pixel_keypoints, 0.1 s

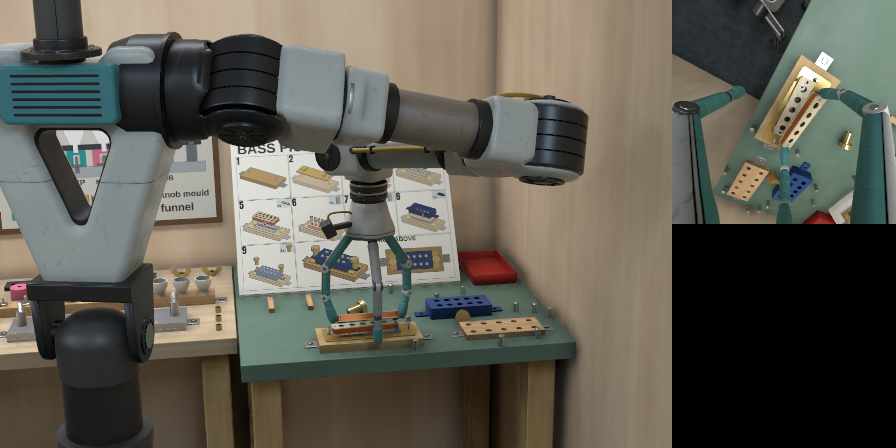R 57 157 1686, 2 97 26, -12 -25 96, 121, tips 0 -72 200, 56 32 199, -55 33 199. Base. Camera 653, -3 -96 -27

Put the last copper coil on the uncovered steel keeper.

R532538500539665504528626496t500501500i485497500m515497500 B500500500
